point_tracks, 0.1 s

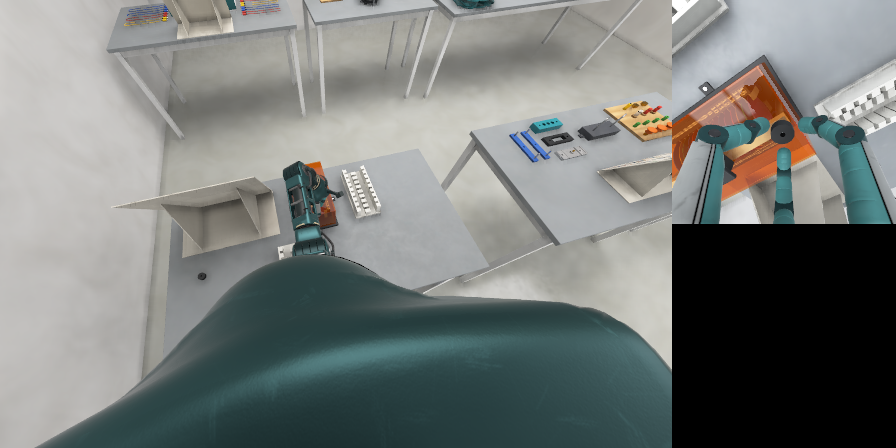R -82 -65 890, -7 52 85, -72 56 -41, 40, tips 0 -28 152, 24 14 153, -24 14 153. Base. Camera 1718, 0 -46 -89
0: (314.0, 186.8, 0.788)
1: (319.9, 202.8, 0.902)
2: (308.4, 210.8, 0.877)
3: (0.000, -0.028, 0.152)
4: (0.024, 0.014, 0.153)
5: (-0.024, 0.014, 0.153)
base: (0.000, 0.000, 0.000)

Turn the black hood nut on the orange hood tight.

0: (313.2, 186.5, 0.791)
1: (317.4, 201.5, 0.907)
2: (311.3, 212.7, 0.876)
4: (0.025, 0.014, 0.153)
5: (-0.025, 0.014, 0.153)
